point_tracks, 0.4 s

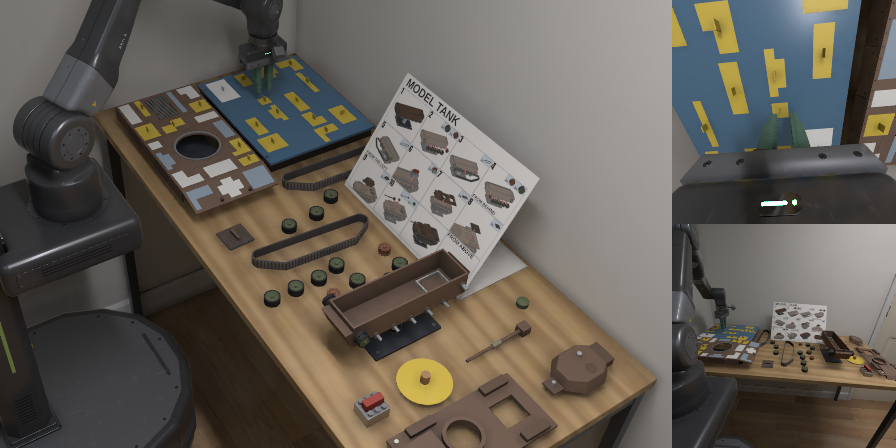R -182 -344 2144, -6 74 67, -83 34 -44, 17. Base. Camera 2102, 5 -73 -68
0: (261.8, 42.5, 2.063)
1: (268.2, 82.9, 2.152)
2: (255.2, 86.8, 2.136)
base: (0.000, 0.000, 0.000)

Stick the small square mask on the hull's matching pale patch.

0: (263.9, 52.0, 2.086)
1: (270.2, 91.5, 2.175)
2: (257.5, 95.5, 2.159)
